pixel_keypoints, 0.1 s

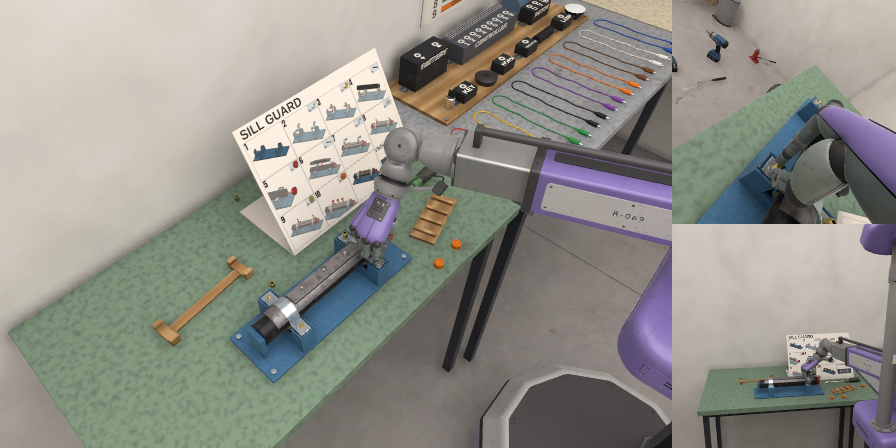R 84 65 1072, 2 66 75, -54 63 -55, 0, tips 15 40 121, 16 58 121, 7 34 79, -8 29 70, -16 30 59. Base. Camera 929, -2 -66 -75

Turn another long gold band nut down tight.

R543486500543542499537551500t506533479i507466482m500499496r500500496l500501499 B500500500
